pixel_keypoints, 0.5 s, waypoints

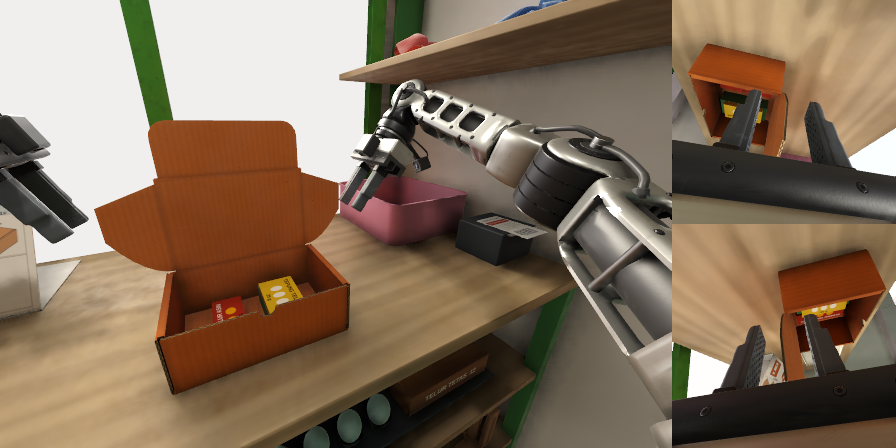R 31 -44 492, -53 85 4, 44 32 -84, 38. L -327 -1 318, 37 79 49, -45 -31 84, 42. Base. Head -24 21. Camera 290, 0 -93 -36

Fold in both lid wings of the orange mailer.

R548381504506458504521469504 L142357522247486513228509528 B500500500 E501500
